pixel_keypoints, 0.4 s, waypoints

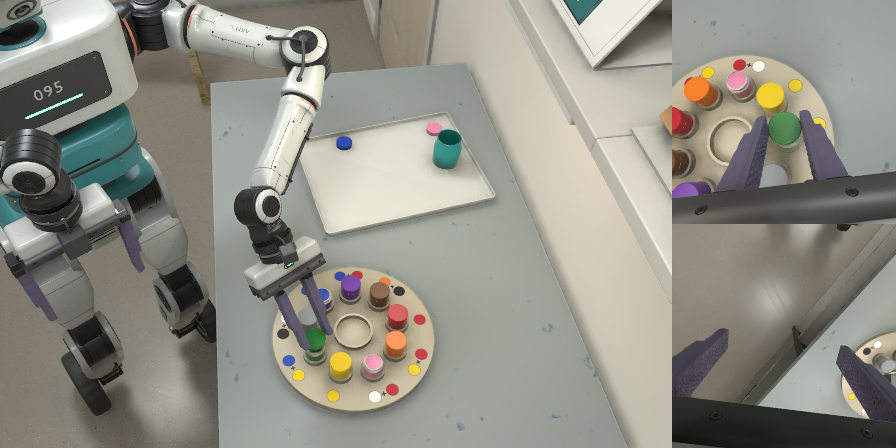R -357 91 967, -1 63 78, 79 -48 39, 128. L -38 196 1162, 35 87 35, -79 47 -38, 38. Camera 1123, 1 -63 -78

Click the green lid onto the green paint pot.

R234515500211630500304553500 L453583507466679508490655506
